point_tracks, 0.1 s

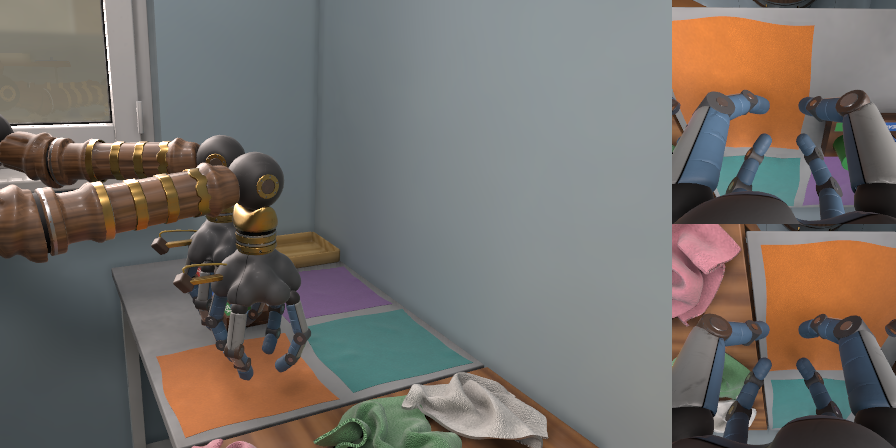R -123 207 909, -3 95 30, 31 -28 91, 60, tips 0 -40 179, 40 0 179, 0 40 179, -39 0 179. L -201 161 1054, -3 95 30, -95 -12 28, 60, tips 0 40 179, 39 0 179, 0 -40 179, -40 0 179. Base. Camera 1341, 3 -95 -30
0: (255.8, 284.6, 0.873)
1: (245.5, 367.7, 0.873)
2: (267.3, 342.9, 0.945)
3: (0.000, -0.040, 0.179)
4: (0.040, 0.000, 0.179)
5: (0.000, 0.040, 0.179)
6: (-0.039, 0.000, 0.179)
10: (223.0, 249.5, 1.018)
11: (205.3, 307.7, 1.066)
12: (244.5, 314.9, 1.043)
13: (0.000, 0.040, 0.179)
14: (0.039, 0.000, 0.179)
15: (0.000, -0.040, 0.179)
16: (-0.040, 0.000, 0.179)
base: (0.000, 0.000, 0.000)

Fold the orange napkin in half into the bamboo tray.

0: (249.4, 294.0, 0.841)
1: (237.2, 380.2, 0.841)
2: (262.1, 354.1, 0.913)
6: (-0.040, 0.000, 0.179)
10: (220.2, 255.9, 0.990)
11: (201.9, 315.1, 1.038)
12: (241.4, 323.6, 1.013)
16: (-0.039, 0.000, 0.179)
base: (0.012, 0.007, 0.033)
